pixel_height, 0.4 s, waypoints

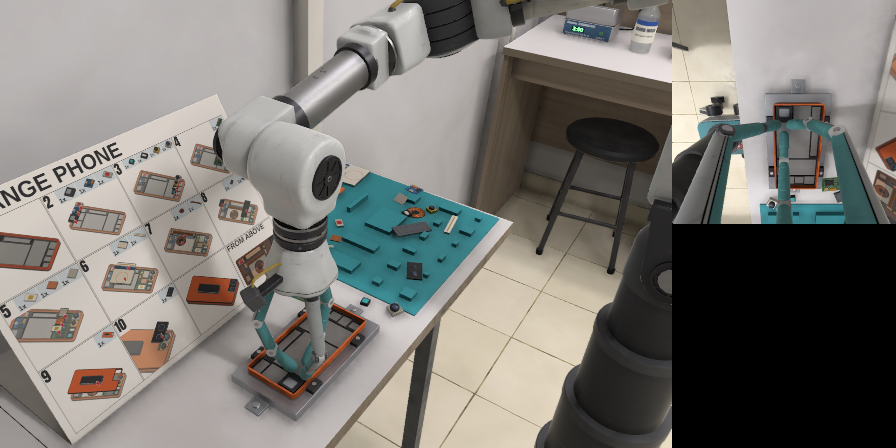R -29 587 535, 0 100 0, -42 0 91, 9, tips 0 -11 200, 10 5 200, -9 5 199. Base. Camera 626, 1 56 83, 100 -3 0

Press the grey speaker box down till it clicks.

R290374039500500500499t500501499i500500499m500500500 B500500500
